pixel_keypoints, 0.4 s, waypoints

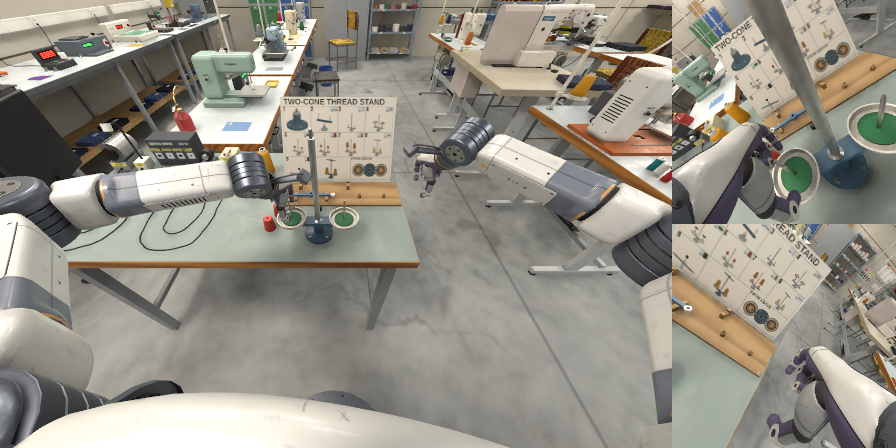R 245 -110 660, 0 67 74, 0 -74 67, 41, tips 15 8 117, 15 86 118, 6 44 74, -9 41 66, -22 39 59. L -132 -42 647, 11 67 74, 1 74 -67, 42, tips 15 -8 117, 15 -85 119, 6 -44 71, -10 -41 63, -21 -40 57. Camera 558, 0 -67 -74

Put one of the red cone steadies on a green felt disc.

R594387500584455496579433505t500500500i500500500m500500499r500500499l500500500 L436395419448468424452442438t500500500i500501499m500500503r500500503l500501502
